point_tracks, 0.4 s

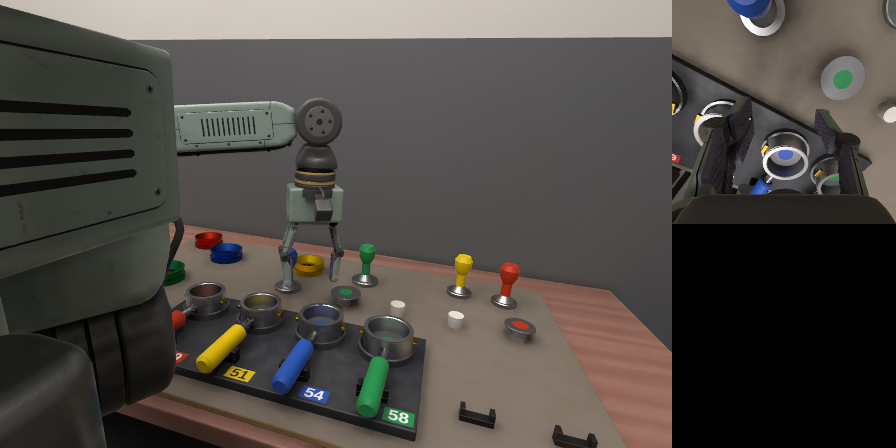R -42 82 611, -6 96 27, 97 -1 24, 66. Base. Camera 336, 6 -96 -27
0: (313.0, 202.0, 0.579)
1: (284.3, 272.4, 0.601)
2: (334.8, 270.4, 0.622)
base: (0.000, 0.000, 0.000)

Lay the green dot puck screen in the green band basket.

0: (348.4, 207.3, 0.627)
1: (321.0, 272.3, 0.650)
2: (366.7, 270.2, 0.670)
